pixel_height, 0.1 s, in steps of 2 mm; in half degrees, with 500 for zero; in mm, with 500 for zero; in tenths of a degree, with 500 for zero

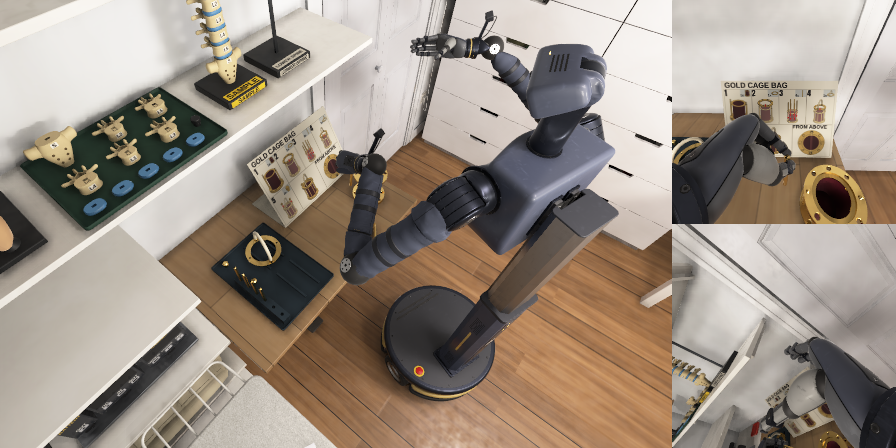R 299 686 1178, -85 4 -52, -51 9 85, 96, tips 15 -12 123, 21 106 124, 4 106 125, -13 107 122, -28 104 102. L 59 966 941, 17 81 56, 94 4 -35, 0, tips 15 -33 124, 16 -53 126, 7 -44 67, -10 -41 60, -21 -40 54. Base. Camera 2058, 0 82 57, 100 0 0

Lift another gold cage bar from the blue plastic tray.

R425049686t500500500 L358150549500512500499t501493498i501506498m500500500r500500500l500500500 B500500500
